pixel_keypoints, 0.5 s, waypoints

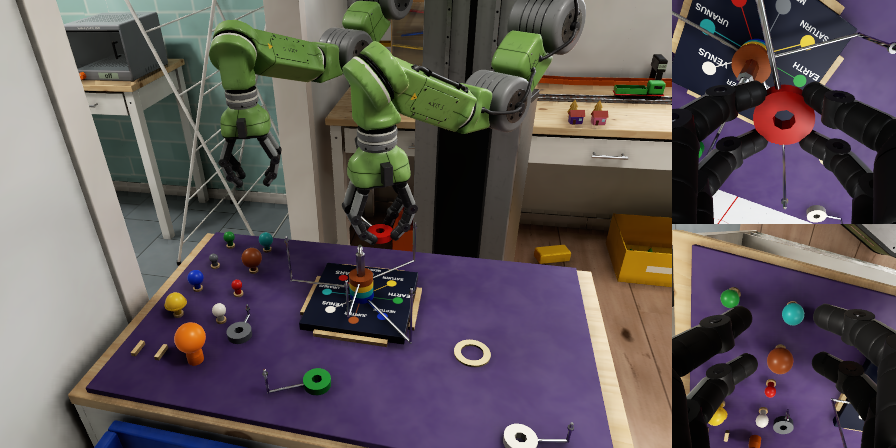R -166 -97 1056, 5 85 52, 100 -5 -2, 39, tips 19 -28 147, 18 27 147, -18 28 147, -18 -28 147. L 73 8 862, 7 85 52, 96 -19 18, 22, tips 19 19 146, 18 -19 146, -18 -19 146, -18 19 146. Base. Camera 1408, -6 -85 -52

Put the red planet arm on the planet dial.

R409343501405427500431426501t500500500i500500500m500500500r500500500 L519409506530505505515511506t500495498i500507498m500508497r500493498 B500500500
